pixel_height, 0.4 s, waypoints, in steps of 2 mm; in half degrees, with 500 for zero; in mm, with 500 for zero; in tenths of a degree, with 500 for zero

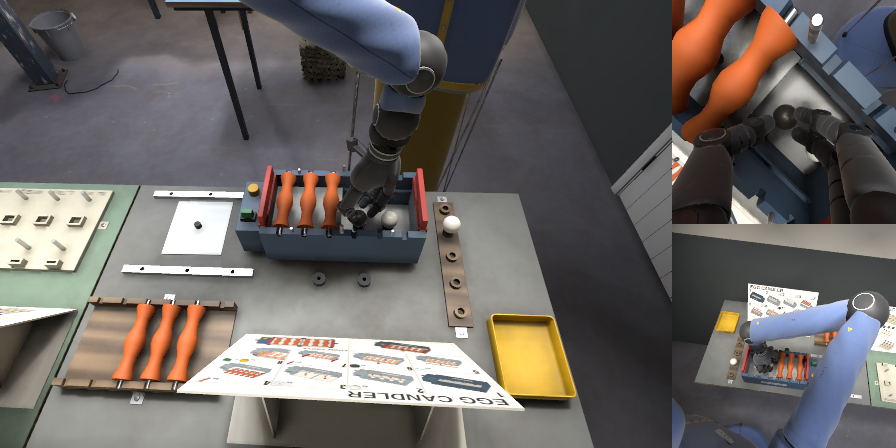R 44 669 486, -19 98 -1, 78 16 61, 23, tips 0 -23 176, 15 22 178, -15 22 178. Base. Camera 1570, -2 83 56, 100 2 0

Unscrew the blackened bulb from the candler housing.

R361209450483583510499t500500500i500499499m500500500
